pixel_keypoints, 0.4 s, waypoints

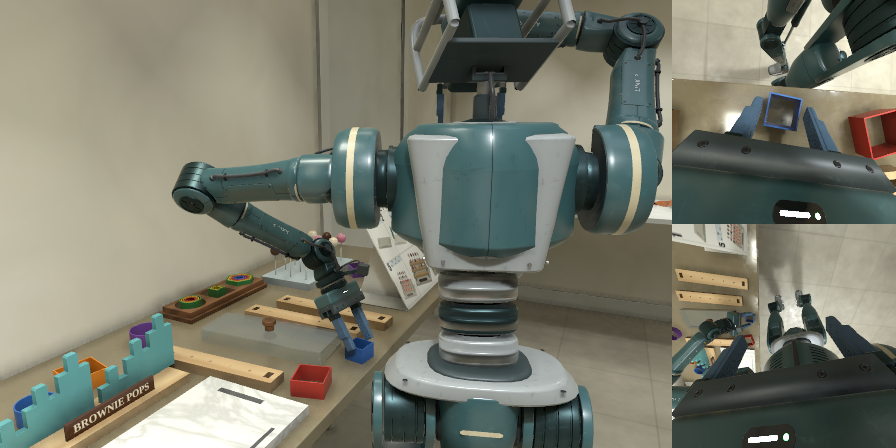R 286 -216 1088, 2 98 21, 99 2 -17, 110. L 50 253 1110, 43 89 -13, -60 18 -78, 57. Base. Camera 527, -2 -98 -21

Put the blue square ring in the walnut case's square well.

L498598500513680506529664495
